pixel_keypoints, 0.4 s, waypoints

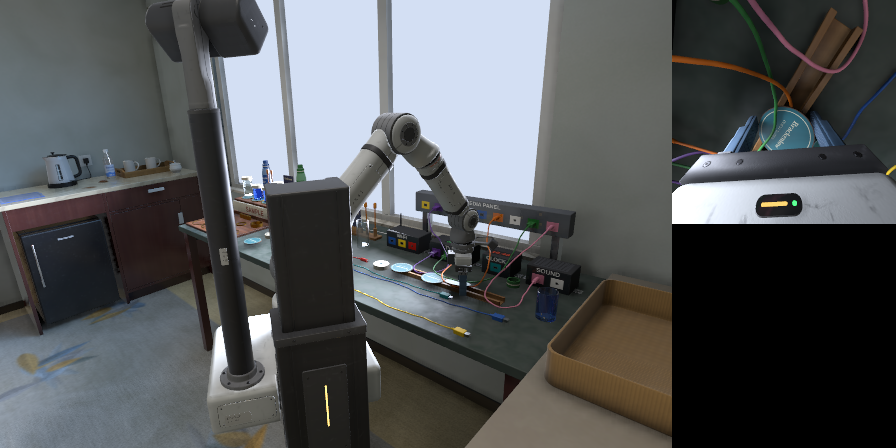R 397 192 1294, 9 93 34, -23 36 -91, 75. Base. Camera 615, -6 -95 -30

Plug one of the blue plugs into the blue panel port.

R625537500623577505625602495 B500500500
